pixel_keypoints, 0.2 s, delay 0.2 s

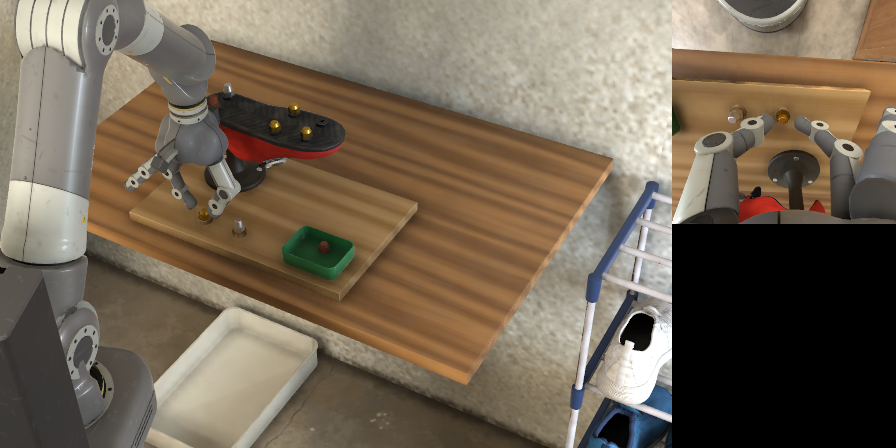R -223 -37 1863, 4 77 64, -86 -30 41, 27, tips 0 -26 175, 30 125 157, 0 24 178, -30 125 157. Camera 1211, -3 -77 -64

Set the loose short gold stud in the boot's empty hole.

R359388504380481504355468505t500500500i500500500m500500500r500500501
